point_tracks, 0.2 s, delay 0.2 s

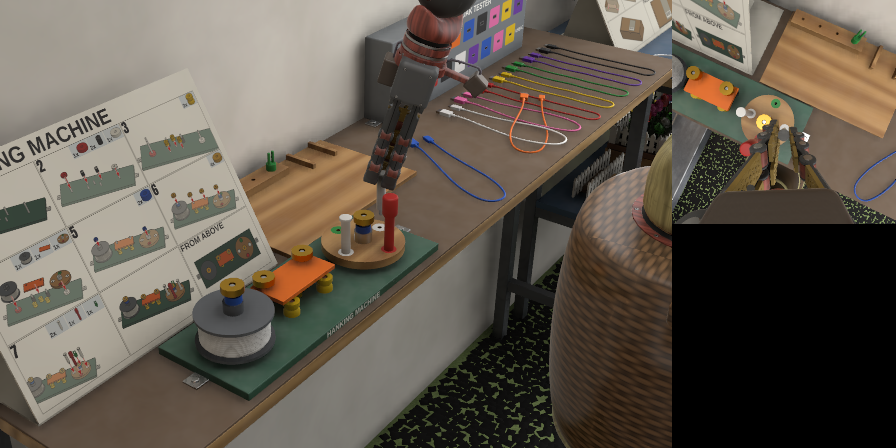R 67 -77 1386, -27 81 52, 16 -49 86, 15. Base. Camera 761, 0 -86 -51
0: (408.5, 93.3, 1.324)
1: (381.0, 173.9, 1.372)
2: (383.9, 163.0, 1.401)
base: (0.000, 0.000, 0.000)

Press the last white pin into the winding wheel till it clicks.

0: (410.1, 105.5, 1.332)
1: (382.4, 182.2, 1.386)
2: (384.1, 175.6, 1.404)
